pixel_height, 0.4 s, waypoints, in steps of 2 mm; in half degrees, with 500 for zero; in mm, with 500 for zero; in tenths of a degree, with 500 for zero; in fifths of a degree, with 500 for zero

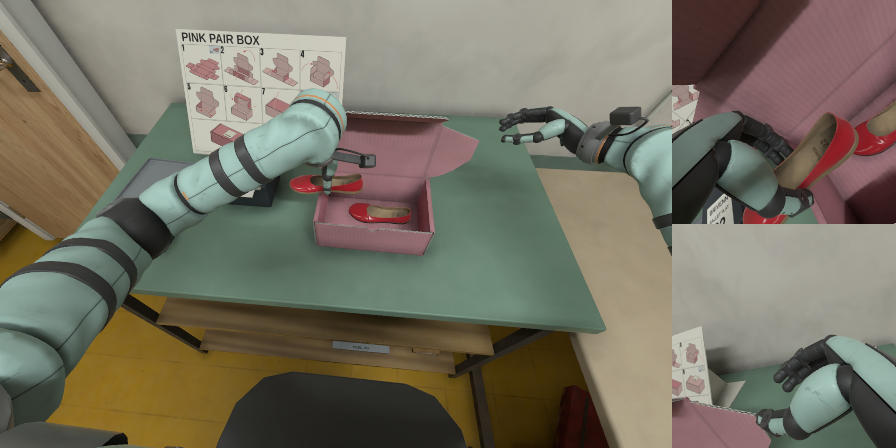R 309 331 446, -89 40 23, 25 0 97, 30, tips 13 18 104, 18 60 105, 3 61 105. L -19 413 402, -2 100 -8, -4 -8 -100, 35, tips 12 -15 104, 18 -61 105, 3 -64 105. Base. Head 6 50. Camera 1408, -1 81 58, 100 1 0

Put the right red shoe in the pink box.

R507130538t500500500i500500500m500500500 L378198481499507498485t501484497i500510498m500505499 B500500500
